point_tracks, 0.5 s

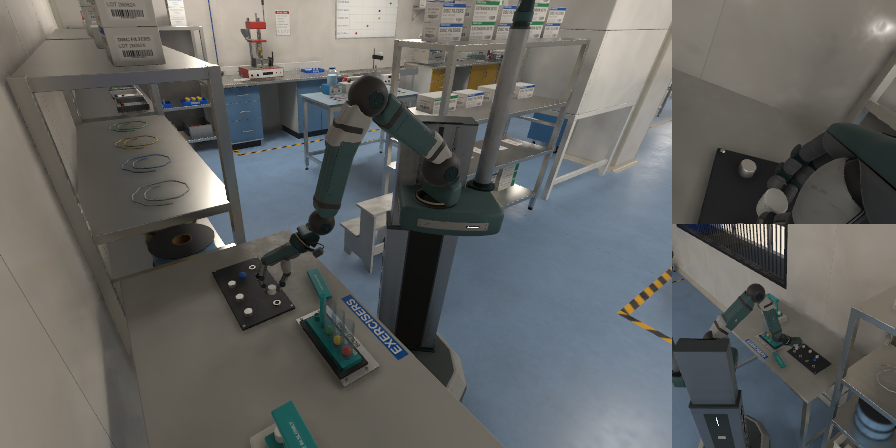R -185 181 1005, -17 96 24, -97 -13 -19, 18, tips 15 28 124, 23 62 125, 6 61 125. Base. Camera 1587, 1 -86 -52
0: (276.5, 246.8, 0.976)
1: (277.5, 286.5, 1.009)
2: (264.2, 285.2, 1.001)
3: (0.015, 0.028, 0.124)
4: (0.023, 0.062, 0.125)
5: (0.006, 0.061, 0.125)
base: (0.000, 0.000, 0.000)

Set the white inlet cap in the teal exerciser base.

0: (308.4, 254.3, 0.914)
1: (307.9, 296.4, 0.943)
2: (299.9, 296.8, 0.935)
3: (0.017, 0.040, 0.121)
4: (0.023, 0.057, 0.124)
5: (0.006, 0.055, 0.122)
